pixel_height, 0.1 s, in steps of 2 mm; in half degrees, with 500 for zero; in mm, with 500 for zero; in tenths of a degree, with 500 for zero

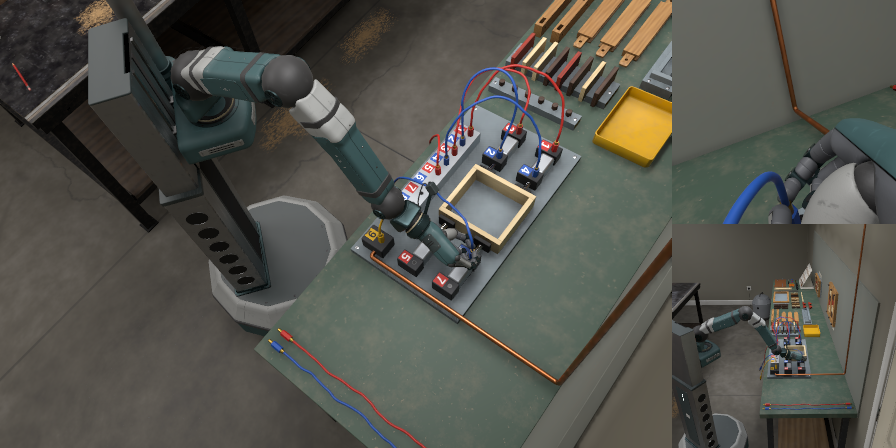R 130 1197 555, 80 60 12, 16 -2 -99, 0, tips 18 35 105, 19 55 107, 7 44 67. Base. Camera 2100, -14 87 48, 99 16 0

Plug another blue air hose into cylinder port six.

R465250457502503501515t499490502i498513501m500500504 B500500500
